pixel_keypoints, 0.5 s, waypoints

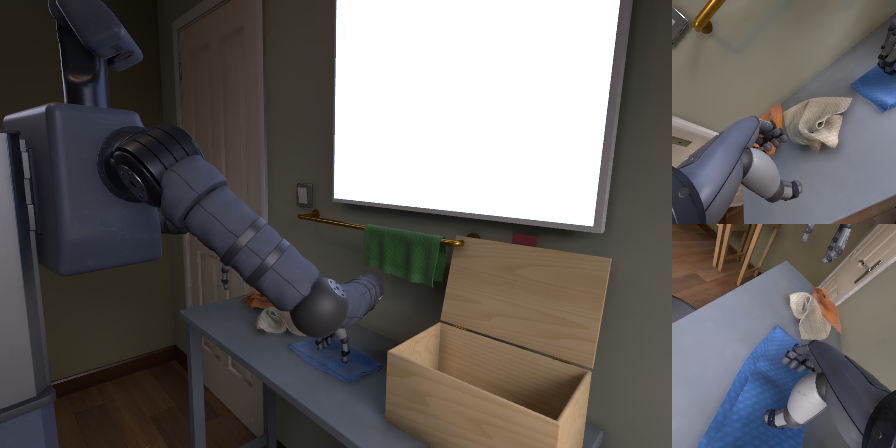R -9 334 1007, -3 98 17, -67 -14 73, 74, tips 15 2 124, 21 91 125, 4 91 125, -13 92 121, -27 94 108. L -297 180 1170, -1 99 15, -74 10 -67, 62, tips 15 -8 125, 21 -85 125, 4 -85 126, -13 -86 122, -27 -85 110. Camera 506, 1 -99 -15

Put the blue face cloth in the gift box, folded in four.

R497626501509702498483680503t500499500i500500500m500500500l500499501 L401529500389590497415583503t500500500i500501500m500500500r500500500l499496499
